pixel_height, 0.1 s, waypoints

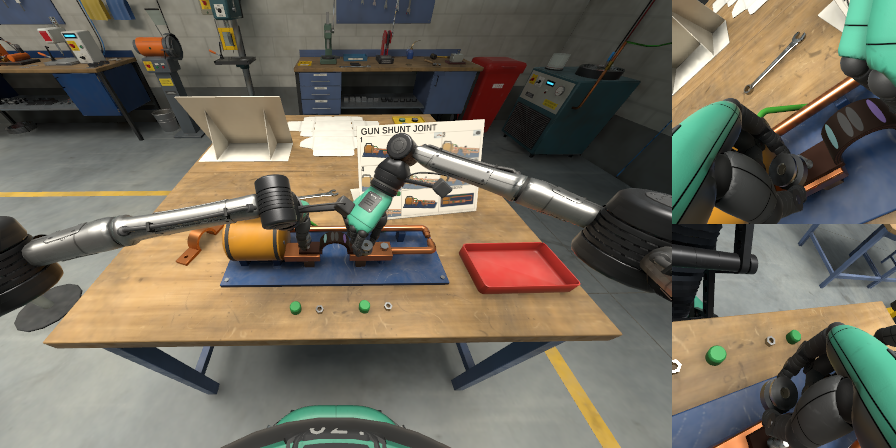R 67 402 331, 1 100 0, -74 1 -67, 16, tips 15 25 124, 16 68 125, 7 45 64, -10 42 57, -22 42 52. L -76 398 354, 0 100 0, 5 0 -100, 16, tips 15 -25 124, 15 -68 125, 6 -44 63, -10 -42 57, -22 -41 51. Base. Head 0 42. Camera 521, 0 70 71, 100 0 0

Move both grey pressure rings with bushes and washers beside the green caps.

R365267091500588500485t501513497i501488497m500501498r500501500l500500500 L295265097499549499486t501489498i502512497m500500500r500499499l500500500 B500499500 E500499
